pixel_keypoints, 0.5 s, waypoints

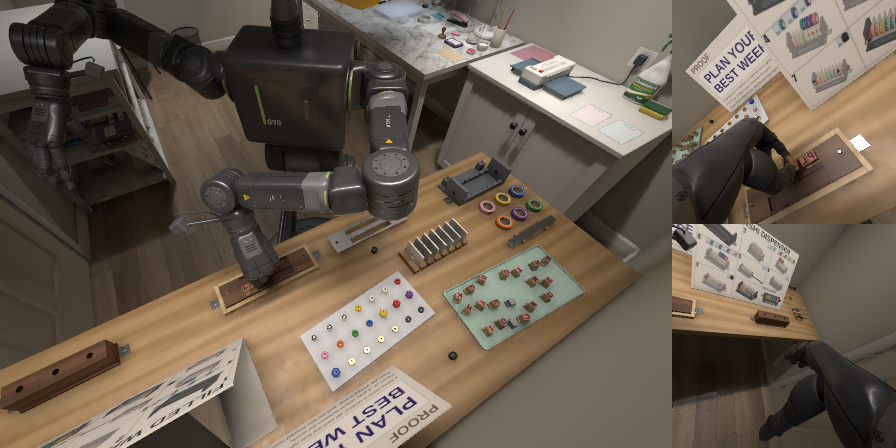R -549 -131 657, 0 59 81, -15 80 -58, 96, tips 15 -12 123, 21 106 124, 4 106 125, -13 107 122, -28 104 102. L -182 120 685, -7 50 86, -49 -77 40, 3, tips 16 -33 124, 16 -58 125, 7 -45 63, -10 -43 56, -22 -42 51. Base. Camera 694, 0 -59 -81

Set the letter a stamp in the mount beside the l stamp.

R207338500t500500500i500500500r500500500 L410553527420579521423586525t501490497i501510497m500500500r500500500l500500500 B500500500
